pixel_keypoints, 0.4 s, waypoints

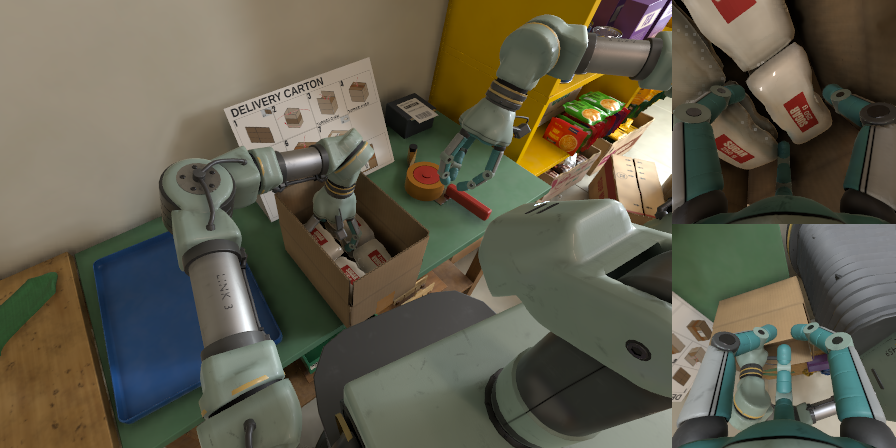R 224 -86 675, -33 76 56, -14 55 -83, 20, tips 0 -18 146, 16 9 147, -15 9 147. L -23 27 821, -19 65 74, -79 34 -51, 97, tips 0 56 147, 48 -29 147, -49 -29 147. Base. Camera 733, -2 -63 -78

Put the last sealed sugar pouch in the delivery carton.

R652344499614424500618438500t500500500i500500500m500500500 L506410386472489398514463401t500500500i500501500m501501500 B500500500
